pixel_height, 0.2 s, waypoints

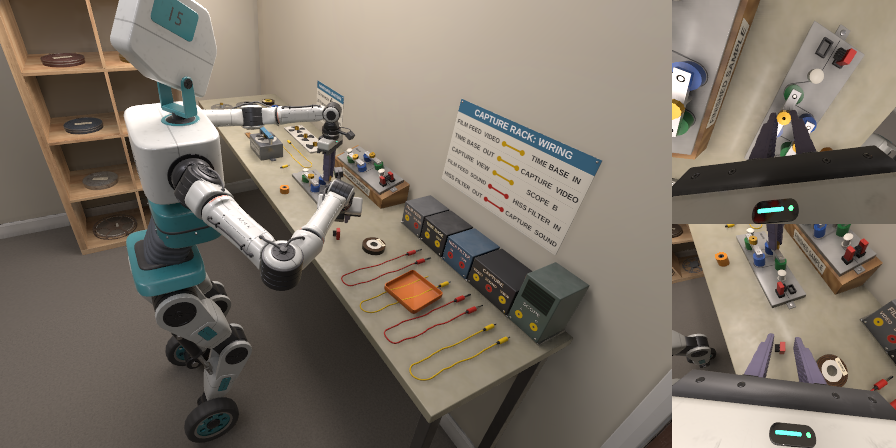R 58 726 1075, 4 75 65, 100 0 -6, 37. L 19 748 1401, 0 100 0, -43 0 -90, 24. Base. Camera 818, 4 57 82, 100 -7 0

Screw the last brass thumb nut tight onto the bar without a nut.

R338217092 L327175070499534500476 B500500500
